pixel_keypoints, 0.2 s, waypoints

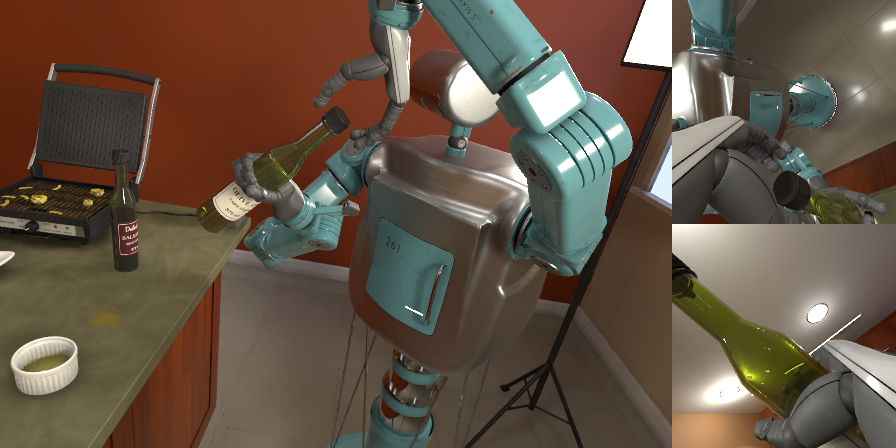R -131 -62 626, -34 14 -93, -51 -86 5, 0, tips 20 26 125, 20 43 108, 4 36 103. L 6 -144 598, -76 50 42, -65 -53 -54, 63, tips 14 -12 124, 21 -93 124, 4 -87 124. Camera 580, 14 -91 -39

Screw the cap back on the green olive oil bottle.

R445426500411442500404424500t502523495i501486490m499491484 L576256500485311502521369498t500500500i501509501m500502501
